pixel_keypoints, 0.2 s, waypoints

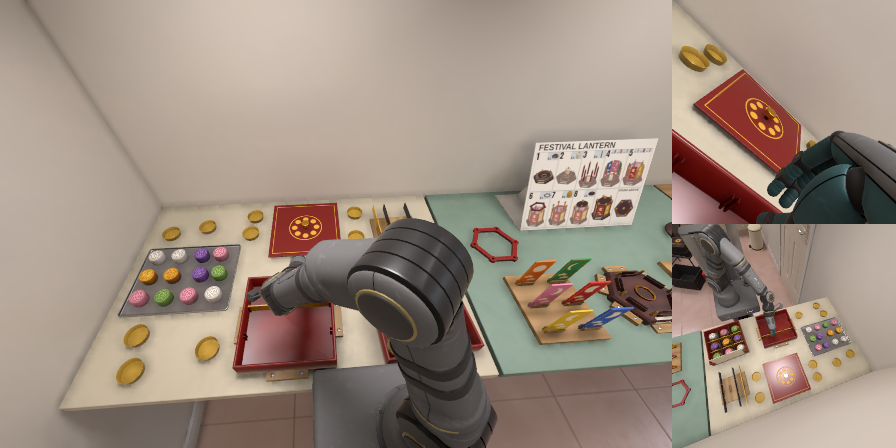R -94 143 711, 3 56 83, 12 -83 55, 14, tips 12 26 104, 18 52 106, 3 53 105. Base. Head -5 48. Camera 732, 0 -68 -74

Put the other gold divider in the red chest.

R473526535477565532481553524t500500500i500501500m500500500 B500500500 E499500
